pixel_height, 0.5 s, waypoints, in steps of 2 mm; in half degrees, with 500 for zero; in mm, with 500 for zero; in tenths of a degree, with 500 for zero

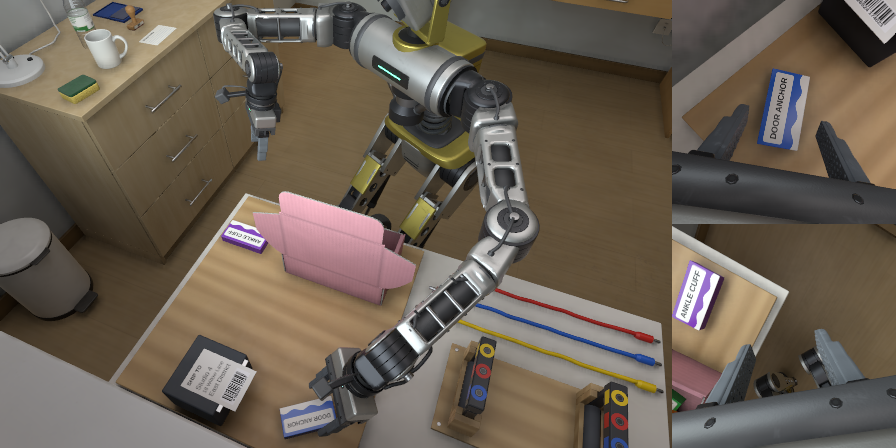R -196 708 811, -18 98 -6, -32 0 95, 64. L -32 801 222, -53 84 -12, -23 0 97, 72. Base. Camera 1595, -1 78 62, 100 1 0

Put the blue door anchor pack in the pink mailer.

R258145443500501500500 L310414377500500500500 B500500500
